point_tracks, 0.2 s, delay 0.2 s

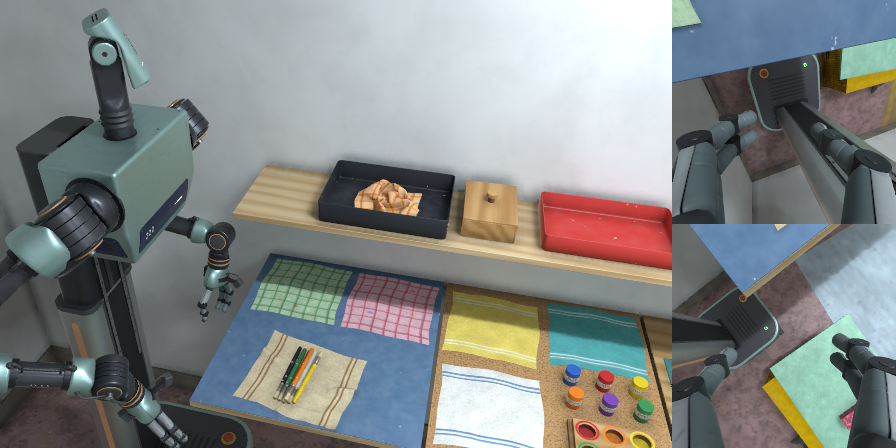R -388 454 1359, 26 63 73, 66 44 -61, 105, tips 0 -62 146, 12 60 147, -12 60 147. L -354 252 1728, -16 92 36, -44 26 -86, 59, tips 0 39 146, 12 -38 146, -12 -38 146. Base. Camera 1975, 2 -82 -56
0: (138.1, 400.6, 1.271)
1: (151.4, 405.4, 1.397)
2: (178.1, 440.7, 1.320)
3: (0.000, -0.062, 0.146)
4: (0.012, 0.060, 0.147)
5: (-0.012, 0.060, 0.147)
10: (216.2, 273.1, 1.685)
11: (203.9, 315.5, 1.694)
12: (220.7, 304.9, 1.762)
13: (0.000, 0.039, 0.146)
14: (0.012, -0.038, 0.146)
15: (-0.012, -0.038, 0.146)
base: (0.000, 0.000, 0.000)

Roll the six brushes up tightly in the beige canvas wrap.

0: (156.0, 394.7, 1.281)
1: (166.1, 397.0, 1.411)
2: (198.8, 431.4, 1.336)
3: (0.000, -0.066, 0.146)
4: (0.012, 0.065, 0.147)
5: (-0.012, 0.065, 0.147)
10: (216.1, 269.7, 1.667)
11: (201.0, 312.8, 1.668)
12: (225.2, 305.1, 1.734)
13: (0.000, 0.043, 0.146)
14: (0.012, -0.042, 0.146)
15: (-0.012, -0.042, 0.146)
